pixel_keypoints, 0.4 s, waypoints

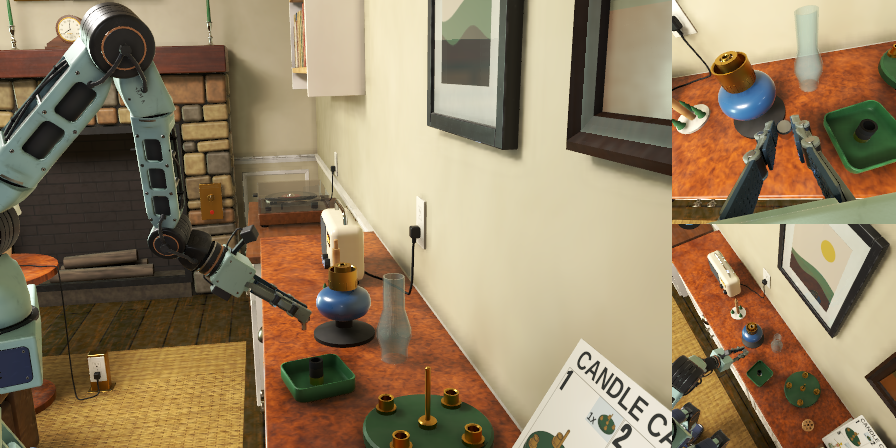R -74 164 1215, 78 52 34, 28 19 -94, 23. Camera 542, -3 -97 -24

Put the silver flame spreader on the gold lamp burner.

R435487504481525511488531521
